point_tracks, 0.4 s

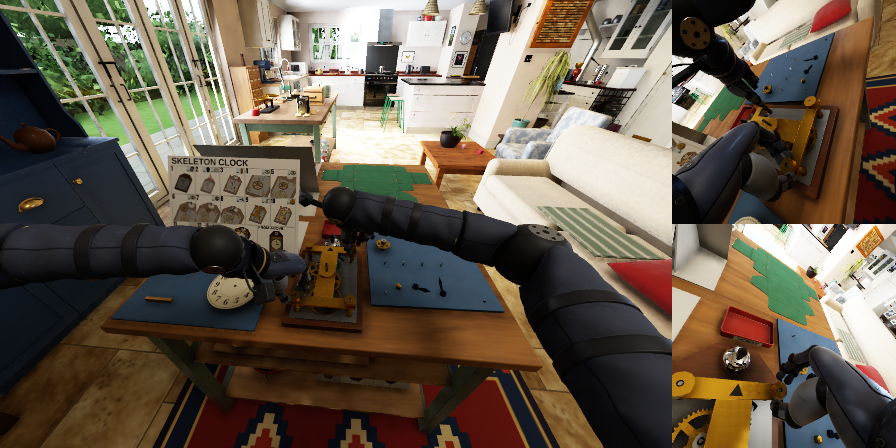R 47 61 633, -1 80 60, 50 -52 70, 28, tips 15 25 124, 24 68 125, 6 69 125, -10 40 66, -22 39 59. L -93 158 503, 0 80 60, -73 40 -55, 16, tips 14 -31 124, 24 -62 125, 5 -62 124, -10 -42 56, -22 -42 51. Base. Camera 513, 0 -80 -60
0: (354.1, 209.1, 0.561)
1: (347.6, 249.8, 0.616)
2: (355.3, 239.8, 0.649)
3: (0.015, 0.025, 0.124)
4: (0.024, 0.068, 0.125)
5: (0.006, 0.069, 0.125)
6: (-0.010, 0.040, 0.066)
7: (-0.022, 0.039, 0.059)
10: (286.7, 255.2, 0.431)
11: (286.5, 298.3, 0.493)
12: (300.1, 289.0, 0.513)
13: (0.014, -0.031, 0.124)
14: (0.024, -0.062, 0.125)
15: (0.005, -0.062, 0.124)
16: (-0.010, -0.042, 0.056)
17: (-0.022, -0.042, 0.051)
base: (0.000, 0.000, 0.000)

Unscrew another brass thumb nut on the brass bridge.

0: (353.8, 209.4, 0.561)
1: (343.4, 246.8, 0.626)
2: (359.2, 243.3, 0.639)
3: (0.014, 0.026, 0.124)
7: (-0.021, 0.039, 0.059)
10: (287.4, 255.3, 0.430)
11: (292.7, 297.7, 0.494)
12: (295.1, 289.5, 0.511)
13: (0.018, -0.047, 0.118)
14: (0.022, -0.054, 0.122)
15: (0.005, -0.056, 0.122)
16: (-0.010, -0.043, 0.056)
17: (-0.021, -0.041, 0.051)
